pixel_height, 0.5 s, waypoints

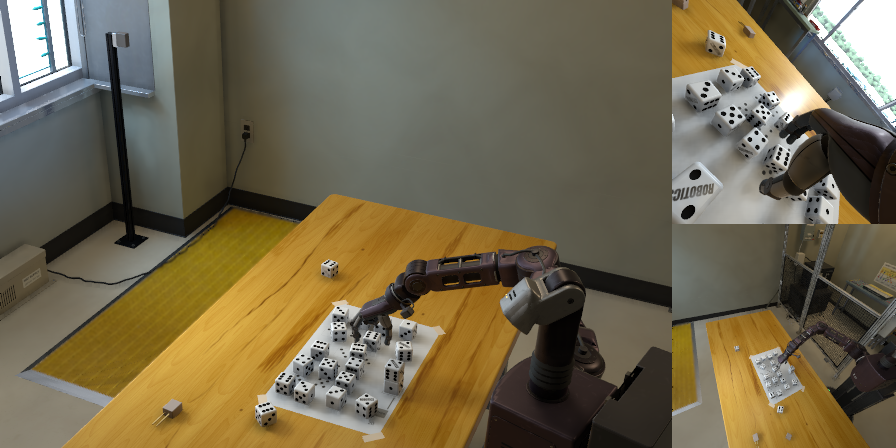R 111 1166 1634, 1 100 0, -96 1 28, 57, tips 13 4 104, 20 74 105, 5 74 105, -8 34 55, -18 32 50. Base. Camera 1261, 1 47 88, 100 -2 0

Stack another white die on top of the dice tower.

R358339059500491501500t500500500i500499500m500500501r500500500l500500500
